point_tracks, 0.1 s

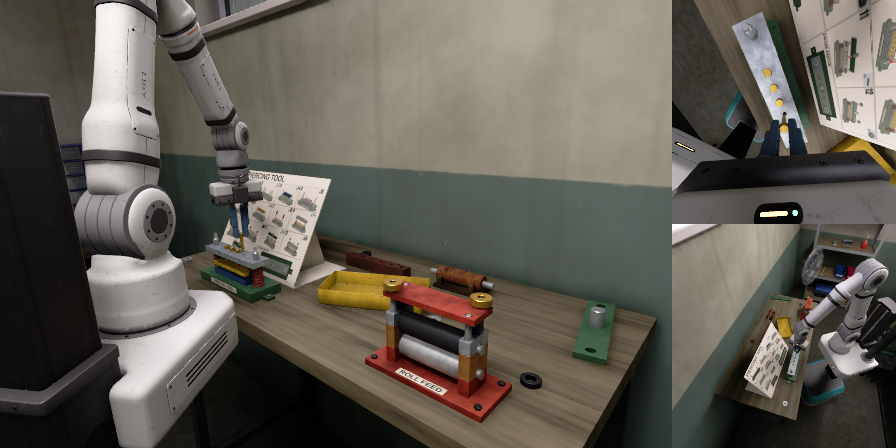R -228 19 995, 5 97 25, 88 -16 45, 12. Base. Camera 402, -5 -97 -25
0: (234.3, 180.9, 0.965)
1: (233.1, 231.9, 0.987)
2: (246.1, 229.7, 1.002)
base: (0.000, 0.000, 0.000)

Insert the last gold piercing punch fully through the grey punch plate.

0: (234.8, 181.8, 0.966)
1: (236.0, 232.3, 0.991)
2: (244.2, 230.9, 1.000)
